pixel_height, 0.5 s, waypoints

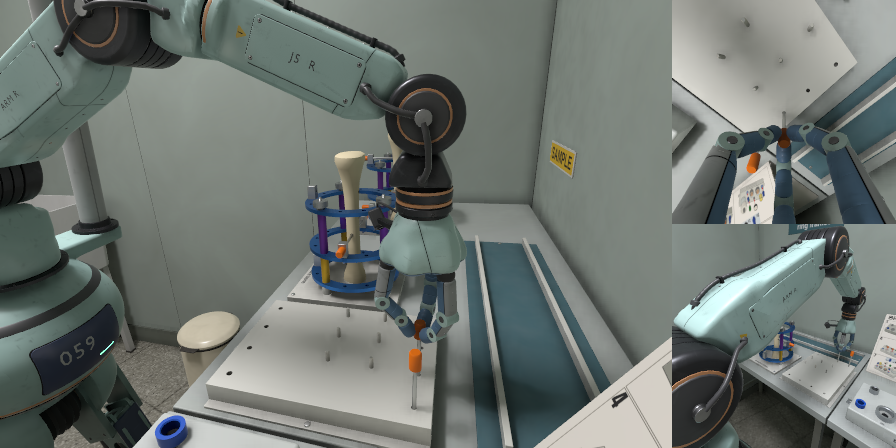R 87 272 383, 0 100 3, 100 0 -3, 8, tips 0 -12 146, 10 6 145, -11 6 146. Base. Camera 349, -2 33 94, 100 6 0

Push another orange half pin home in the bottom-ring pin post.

R416301111500500499492t500513493i483491489m517490489 B500500500
